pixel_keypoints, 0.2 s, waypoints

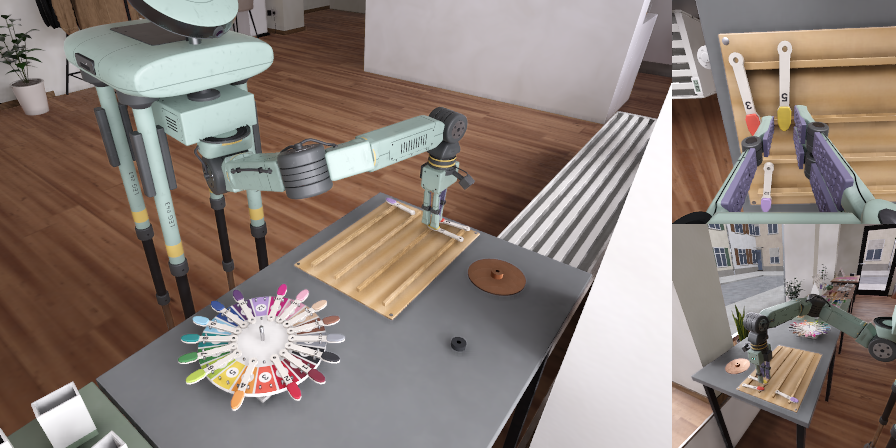R 251 -19 1193, 1 83 55, -67 41 -61, 23. Base. Camera 690, -1 -83 -55

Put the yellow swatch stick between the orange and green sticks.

R601432506600489505592499505 B500500500
